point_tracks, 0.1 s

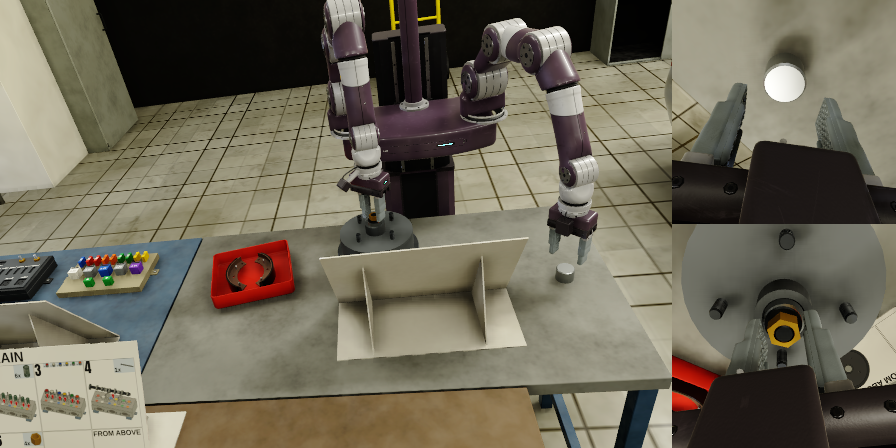R 100 -27 1390, 14 82 55, 80 23 -55, 33. L 560 69 1268, 14 83 55, -66 -33 67, 60. Base. Camera 1773, -15 -82 -55
0: (367.8, 173.0, 1.323)
1: (364.3, 210.5, 1.404)
2: (381.2, 215.0, 1.375)
10: (572.4, 210.0, 1.202)
11: (551.5, 245.7, 1.295)
12: (583.2, 258.0, 1.241)
base: (0.000, 0.000, 0.000)

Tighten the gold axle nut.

0: (367.2, 173.3, 1.324)
1: (363.9, 210.8, 1.405)
2: (381.1, 214.8, 1.377)
10: (572.3, 210.0, 1.202)
11: (551.5, 245.7, 1.295)
12: (583.2, 258.0, 1.241)
